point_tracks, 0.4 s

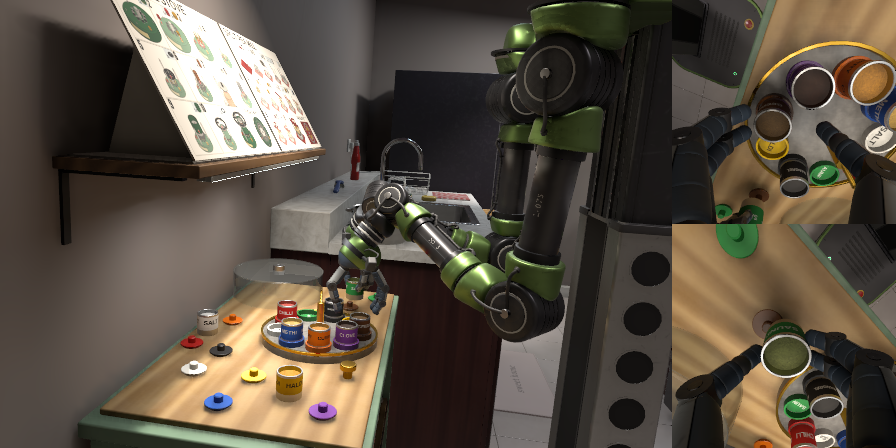R 49 150 1344, -5 98 18, 60 17 -78, 39, tips 0 -28 145, 12 28 146, -12 28 147. L 45 178 1129, -5 98 18, -98 -2 -18, 64, tips 0 41 145, 12 -40 147, -12 -40 146. Base. Camera 477, 5 -98 -18
0: (356.6, 235.7, 1.323)
1: (347.0, 278.3, 1.367)
2: (361.2, 284.1, 1.321)
3: (0.000, -0.028, 0.145)
4: (0.012, 0.028, 0.146)
5: (-0.012, 0.028, 0.147)
10: (359.1, 251.0, 1.107)
11: (336.9, 305.0, 1.121)
12: (374.6, 304.6, 1.136)
13: (0.000, 0.041, 0.145)
14: (0.012, -0.040, 0.147)
15: (-0.012, -0.040, 0.146)
base: (0.000, 0.000, 0.000)

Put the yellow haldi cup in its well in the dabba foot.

0: (329.7, 231.9, 1.281)
1: (322.5, 276.4, 1.321)
2: (332.0, 281.1, 1.285)
3: (0.000, -0.017, 0.142)
4: (0.012, 0.020, 0.144)
5: (-0.012, 0.019, 0.145)
10: (337.5, 258.1, 1.019)
11: (313.3, 316.6, 1.032)
12: (354.6, 315.7, 1.050)
14: (0.012, -0.041, 0.147)
